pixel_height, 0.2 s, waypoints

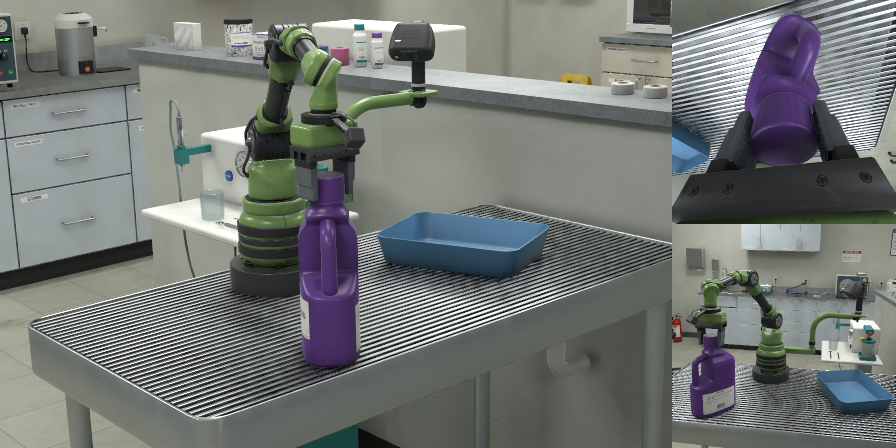R -27 384 1681, 0 100 0, -79 0 -61, 57. Camera 649, -1 25 97, 100 3 0

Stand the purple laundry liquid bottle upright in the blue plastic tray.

R327183271500499500490
